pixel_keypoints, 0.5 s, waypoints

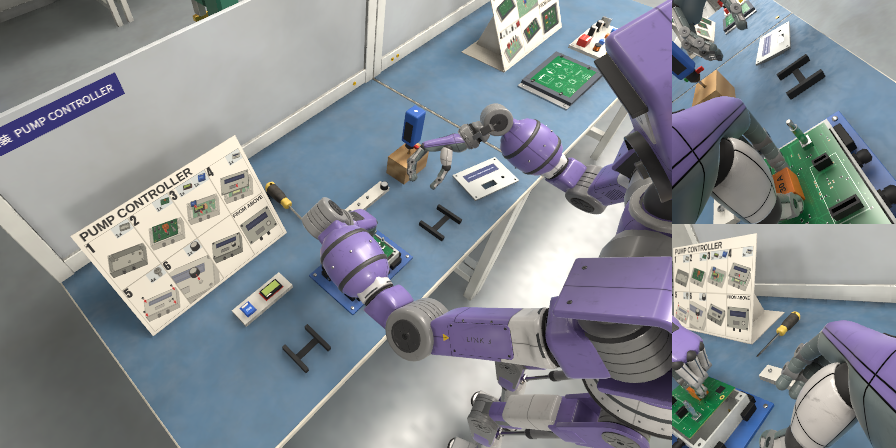R 221 -111 1131, -34 92 21, -87 -39 31, 40, tips 15 19 124, 21 74 125, 4 74 125, -12 75 122. L 66 55 1112, 4 60 80, -70 59 -41, 10, tips 15 -30 124, 15 -64 125, 7 -45 63, -10 -43 56. Base. Camera 1006, -2 -60 -80

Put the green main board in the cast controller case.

R604365500598441499574426501t500500500i500500500m500500500r500500500 L524497518521544518527537514t505462482i507537480m500500500r500500500 B500500500
